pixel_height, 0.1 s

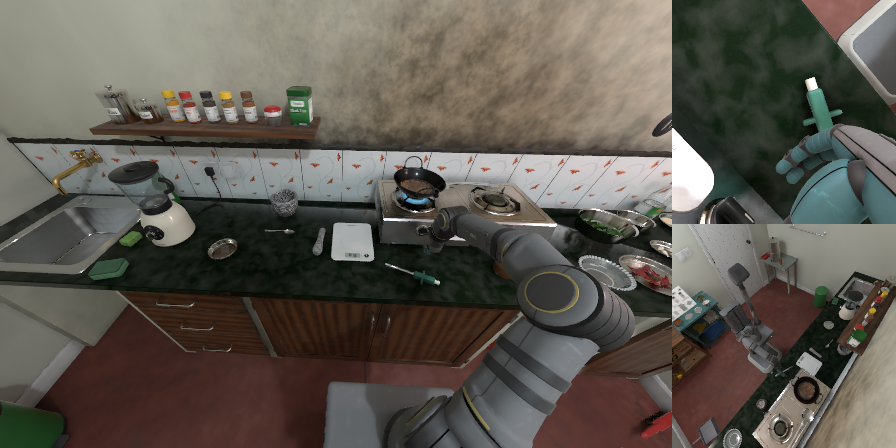R 327 558 560, 5 48 88, 0 88 -48, 52, tips 13 6 104, 17 70 105, 4 72 105. Base. Head 3 41. Camera 697, 0 66 75, 100 0 0

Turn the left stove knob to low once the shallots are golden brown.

R427236134500500499491t500505500i500495500m500495500 B500500500 E501500
